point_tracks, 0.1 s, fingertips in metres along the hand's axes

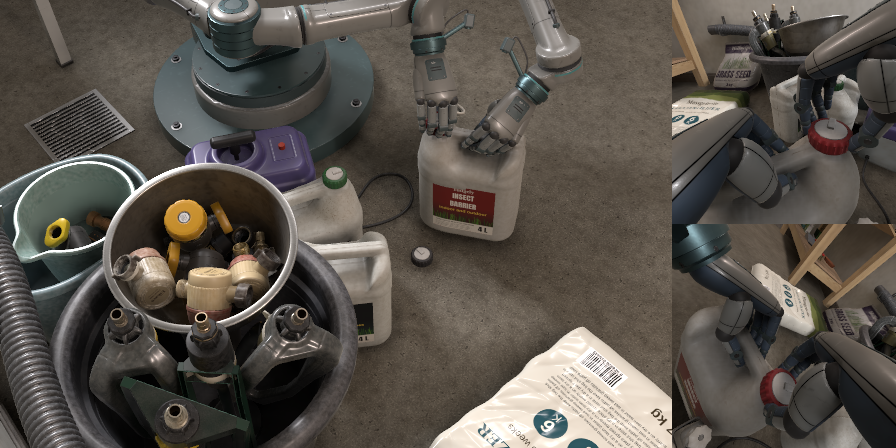R 200 -196 1610, 4 63 77, 19 75 -63, 41, tips 16 19 121, 21 76 123, 3 75 123, -13 68 120, -28 70 108. L 255 -160 1619, -51 41 75, 39 -67 63, 12, tips 11 -30 121, 18 -61 122, 2 -51 122, -12 -49 119, -28 -52 106. Camera 1410, -5 -64 -77
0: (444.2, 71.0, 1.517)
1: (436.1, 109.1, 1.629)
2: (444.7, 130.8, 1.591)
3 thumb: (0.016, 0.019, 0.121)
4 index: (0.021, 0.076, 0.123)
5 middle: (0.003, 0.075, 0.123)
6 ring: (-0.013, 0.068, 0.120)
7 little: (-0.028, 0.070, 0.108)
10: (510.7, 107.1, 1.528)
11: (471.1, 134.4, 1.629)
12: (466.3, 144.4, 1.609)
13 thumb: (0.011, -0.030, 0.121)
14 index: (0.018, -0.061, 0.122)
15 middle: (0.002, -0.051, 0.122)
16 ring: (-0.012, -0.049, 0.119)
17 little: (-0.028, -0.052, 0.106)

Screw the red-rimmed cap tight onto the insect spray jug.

0: (443.8, 69.7, 1.516)
1: (436.7, 110.7, 1.623)
2: (443.2, 127.1, 1.594)
3 thumb: (0.016, 0.037, 0.116)
4 index: (0.021, 0.062, 0.121)
5 middle: (0.004, 0.066, 0.121)
10: (512.3, 102.2, 1.518)
11: (472.0, 132.2, 1.615)
12: (468.9, 138.6, 1.603)
13 thumb: (0.021, -0.071, 0.098)
14 index: (0.019, -0.036, 0.112)
15 middle: (0.005, -0.041, 0.116)
16 ring: (-0.011, -0.045, 0.117)
17 little: (-0.027, -0.051, 0.106)
